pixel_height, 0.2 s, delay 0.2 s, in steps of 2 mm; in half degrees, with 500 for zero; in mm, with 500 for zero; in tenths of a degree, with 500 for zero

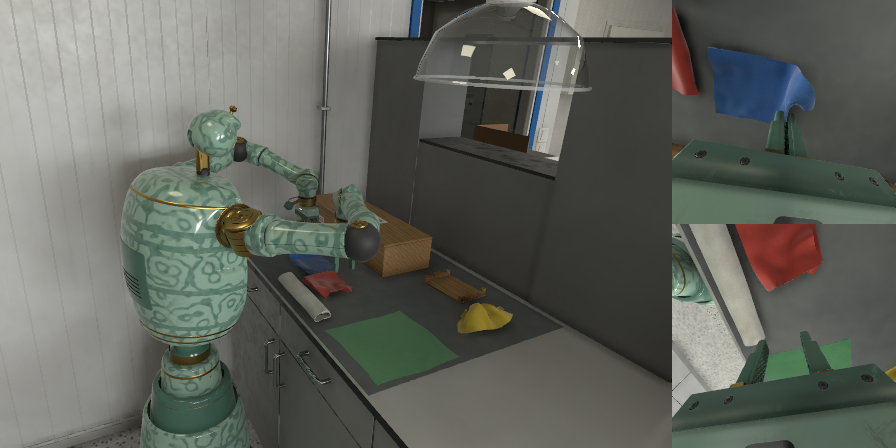R 53 604 1286, -1 100 -1, 88 1 48, 45. L -79 652 1641, 1 100 -1, -48 1 88, 2. Base. Camera 1644, 2 34 94, 100 -5 0

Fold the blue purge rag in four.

R343265520 L308239493503500501498 B500500500
